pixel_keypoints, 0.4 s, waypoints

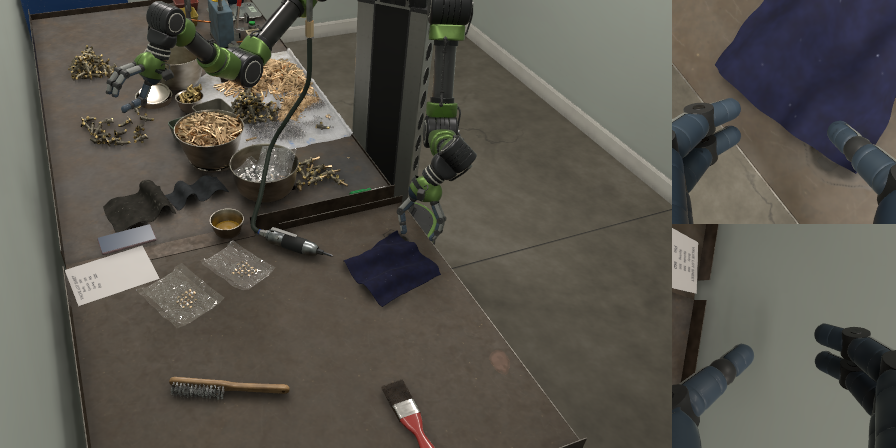R -542 -314 1742, -57 76 -32, -22 -51 -83, 45, tips 0 -32 145, 12 31 146, -12 31 146. L 226 21 1884, -13 97 22, -92 -20 34, 65, tips 0 42 146, 12 -40 147, -12 -41 147. Camera 1286, 2 -77 -64

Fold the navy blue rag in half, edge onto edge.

R316264500292326501278298498t500500500i500500500m500500500 L574464468554515488586530486t500501500i500500500m500500500
